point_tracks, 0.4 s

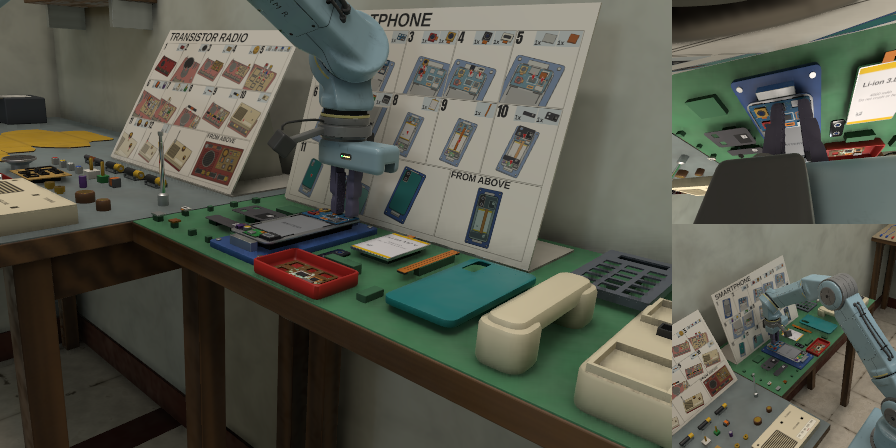R 7 -26 758, -4 96 28, 72 22 -66, 15. Camera 222, 4 -96 -28
0: (344.4, 111.7, 0.725)
1: (330.6, 200.7, 0.770)
2: (349.5, 205.9, 0.747)

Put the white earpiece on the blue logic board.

0: (315.5, 99.2, 0.728)
1: (302.3, 188.3, 0.774)
2: (322.4, 193.7, 0.749)
